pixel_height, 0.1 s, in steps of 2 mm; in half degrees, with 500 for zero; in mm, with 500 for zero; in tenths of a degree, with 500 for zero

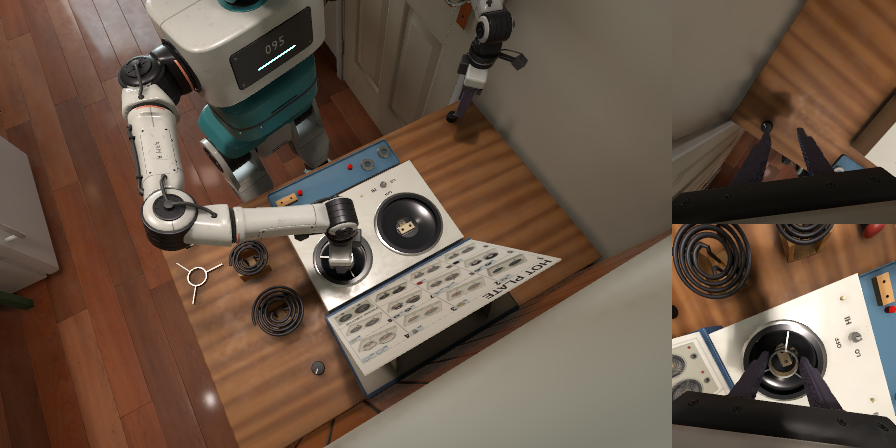R 0 955 296, 1 100 0, 3 0 100, 57. L 340 901 723, 1 100 0, -30 0 -95, 48. Base. Camera 1809, -1 93 38, 100 1 0

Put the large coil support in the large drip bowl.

R340255429500500500509 L458105452500502500500
